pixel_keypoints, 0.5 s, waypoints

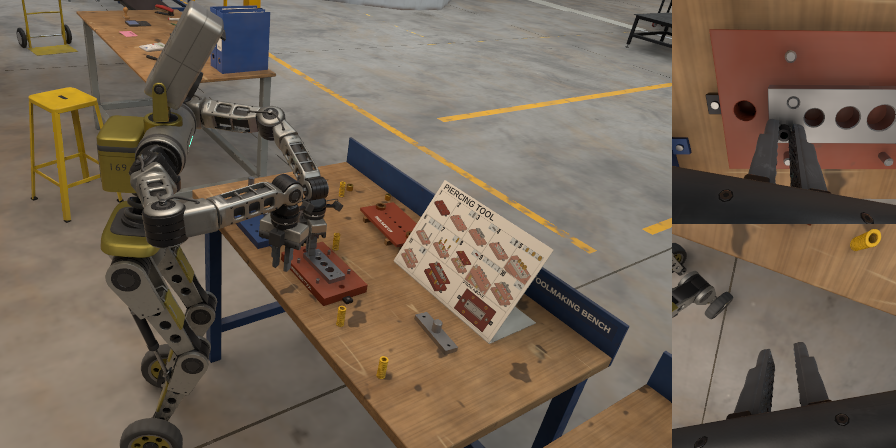R -135 99 1442, -10 85 51, 90 30 -31, 21. L -76 77 1746, -9 85 51, 35 51 -79, 12. Base. Camera 1032, 10 -85 -51

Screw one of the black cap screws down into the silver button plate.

R448497500 L477486501472538503476535497 B500500500
